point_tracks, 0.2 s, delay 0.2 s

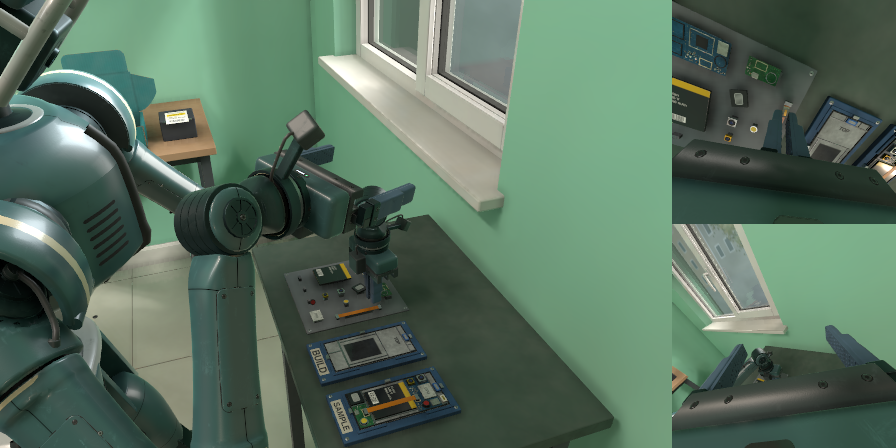R 31 -58 639, 65 -27 71, 74 43 -51, 110. L 76 143 1124, 5 84 54, 46 45 -76, 7. Base. Camera 757, -3 -85 -53
0: (288.1, 197.0, 0.554)
1: (320.8, 152.1, 0.673)
2: (407.2, 195.3, 0.606)
10: (371.5, 245.0, 1.060)
11: (376.0, 297.1, 1.114)
12: (369.1, 289.7, 1.134)
base: (0.000, 0.000, 0.000)

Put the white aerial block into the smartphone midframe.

10: (385.6, 252.4, 1.019)
11: (391.2, 304.4, 1.077)
12: (379.4, 299.3, 1.091)
